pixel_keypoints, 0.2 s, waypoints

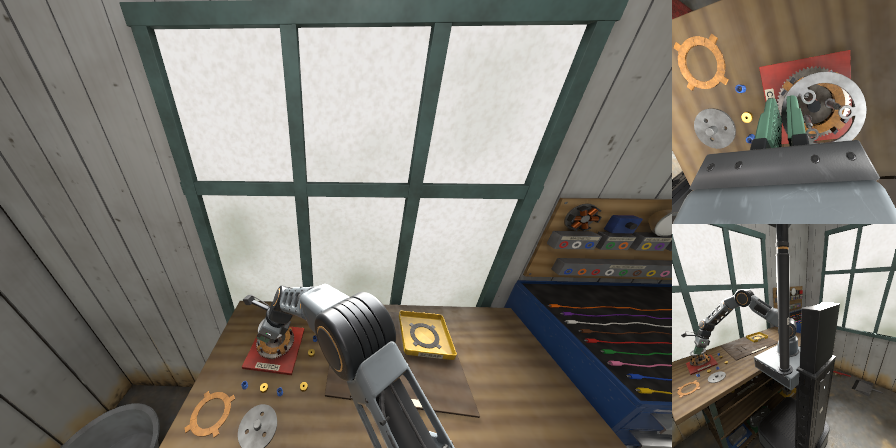R -229 356 722, -50 74 45, 12 -46 88, 11. Base. Camera 771, 0 -89 -46

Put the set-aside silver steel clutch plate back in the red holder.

R443635506427670513430661500 B500500500
